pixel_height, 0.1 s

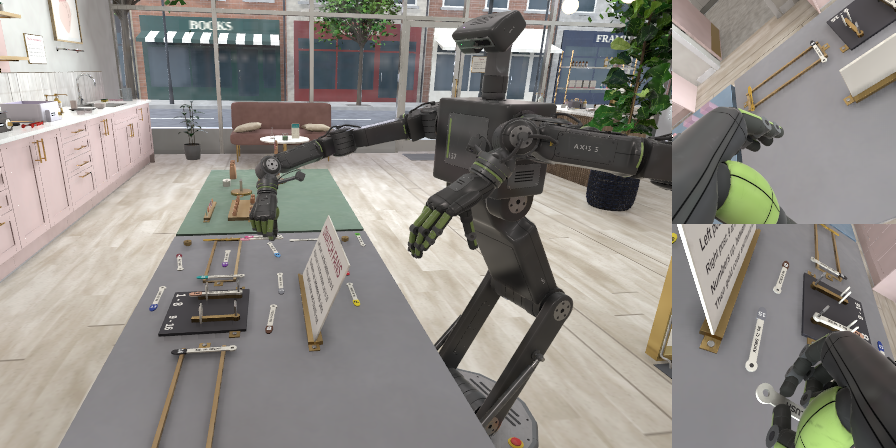R -176 480 1264, 11 99 -2, -10 -1 -99, 1, tips 18 34 107, 19 57 108, 7 44 67, -10 42 60, -21 40 54. L 203 300 777, 0 100 0, 98 0 22, 96, tips 15 12 123, 21 -106 124, 4 -106 125, -13 -107 122, -28 -104 102. Base. Camera 561, 1 32 95, 100 -2 0

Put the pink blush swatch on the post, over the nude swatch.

R273239081500500500499t501503499i500497499m500500500r500499500l501500501 L443244261 B502500502
